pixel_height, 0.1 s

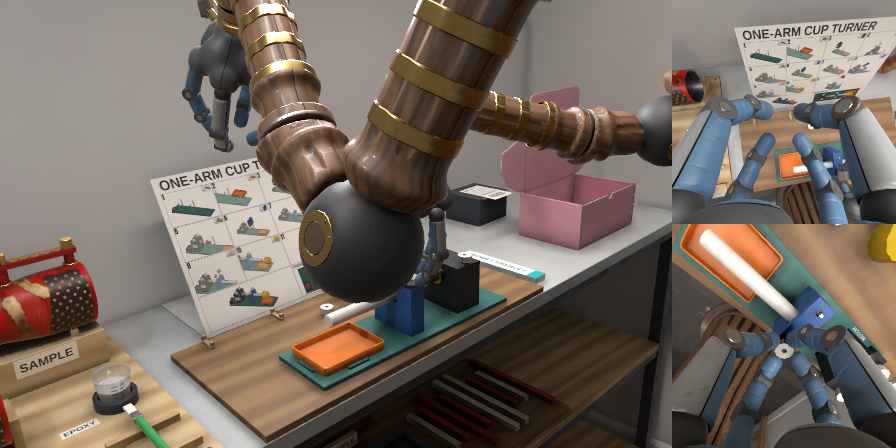R 100 387 888, 0 100 0, 81 0 58, 22, tips 0 -21 179, 21 -3 178, 4 20 178, -20 3 178. L -165 149 924, -21 84 49, 26 -44 86, 40, tips 0 30 179, 32 0 179, 0 -30 179, -30 0 179. Base. Camera 515, -2 32 95, 100 5 0

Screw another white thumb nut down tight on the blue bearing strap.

R411260145501498502502t500498499i501501499m499501499r498499499 L250158317484523508497t500499500i498500500m500501500r501500500 B500500500
